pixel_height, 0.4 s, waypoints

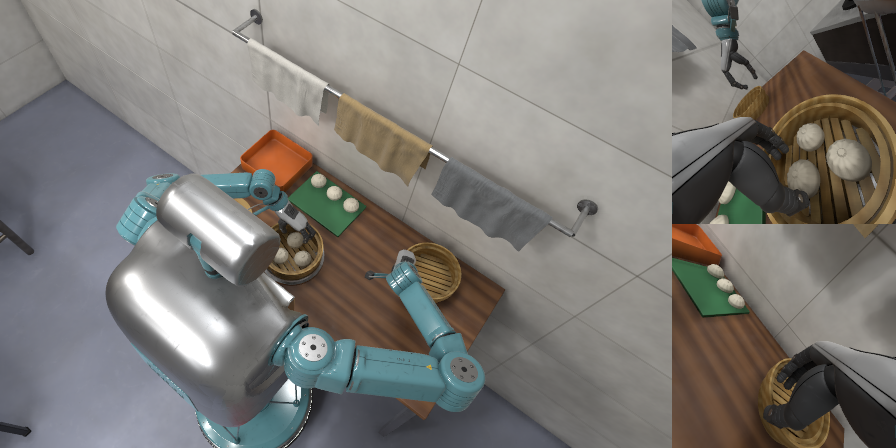R 254 1240 552, 0 100 0, 39 0 92, 36, tips 15 21 125, 21 72 125, 4 72 125. L -56 1294 702, 1 100 0, -92 0 39, 59, tips 15 -10 124, 21 -83 126, 4 -84 125. Base. Camera 1372, 5 87 50, 100 -6 0

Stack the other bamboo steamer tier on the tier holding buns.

R397273132500500500501t500500500i500500500m500499500 L299228118500516501494t500497500i500504499m500502500 B500500500
